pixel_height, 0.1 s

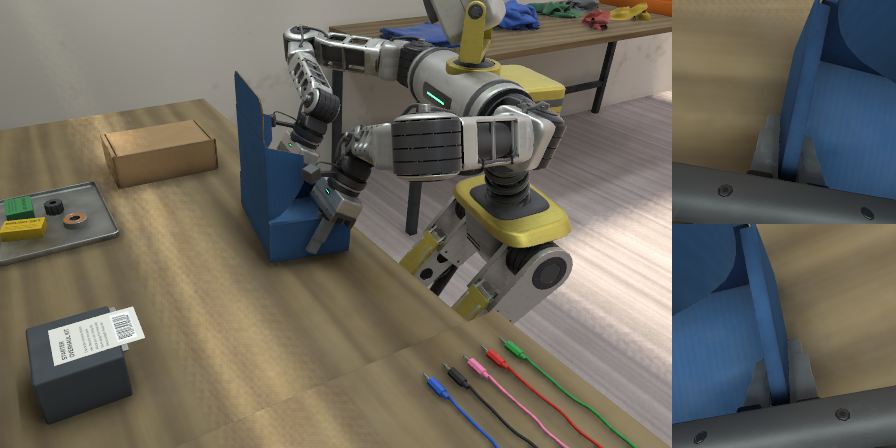R -120 575 1109, -46 87 -18, -36 0 93, 9. L -37 574 894, -46 87 -18, -36 0 93, 9. Base. Camera 607, 1 51 86, 100 -1 0

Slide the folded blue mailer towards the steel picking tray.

R277189032501500500498 L311243034500500500498 B500500445
